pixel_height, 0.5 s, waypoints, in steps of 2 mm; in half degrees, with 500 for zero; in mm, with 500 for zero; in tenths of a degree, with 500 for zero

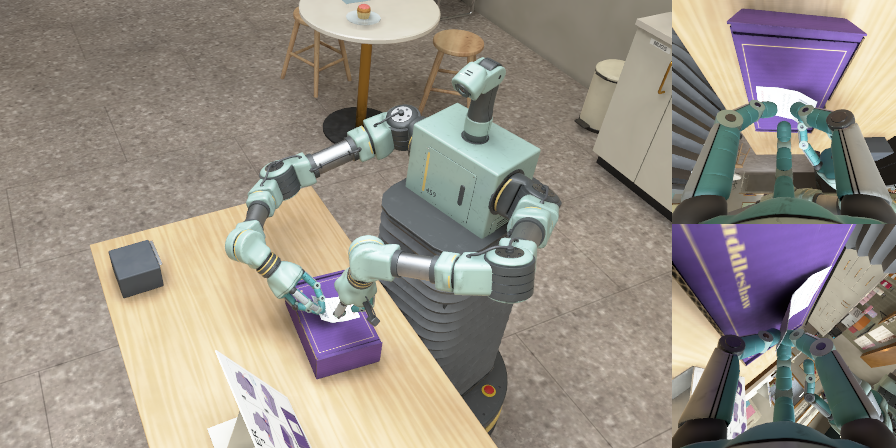R 10 1213 1049, 76 61 -25, 60 -79 -10, 0, tips 0 -12 146, 4 0 146, -7 4 147. L 74 1165 1014, -13 95 28, -59 16 -79, 18, tips 0 17 147, 15 -9 147, -14 -8 147. Base. Camera 2127, 3 67 74, 100 -4 0

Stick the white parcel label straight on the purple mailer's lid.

R317311451500500500500t500504498i492498496m508495495 L346305481500500500501t500500500i501500500m500500500 B500500500
